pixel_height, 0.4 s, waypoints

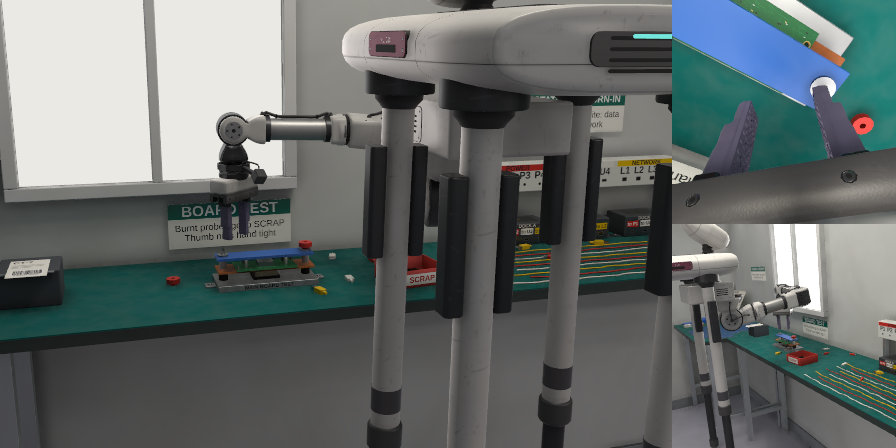R -216 404 1598, 1 100 0, -51 1 -86, 46. Base. Camera 520, 0 23 97, 100 -1 0

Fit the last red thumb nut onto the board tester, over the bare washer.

R190238103500416500500 B500500500
